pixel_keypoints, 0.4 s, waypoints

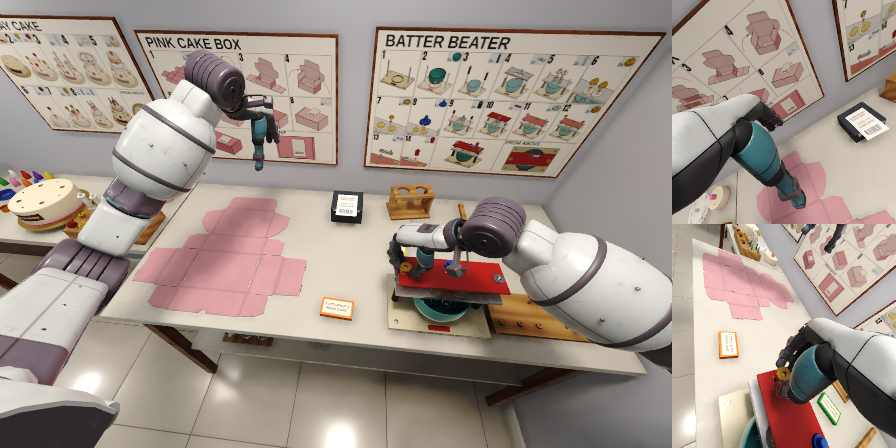R 180 107 662, 1 69 72, -67 -53 51, 20, tips 20 37 153, 34 78 154, 9 77 153. L -199 -211 747, 0 68 73, -12 72 -68, 119, tips 21 13 152, 30 -130 154, 6 -130 154. Base. Camera 748, 0 -68 -73

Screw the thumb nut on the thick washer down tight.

R580515499570567503568555498t503514496i499493498m500495498 L421326501422409501437371501 B500500500
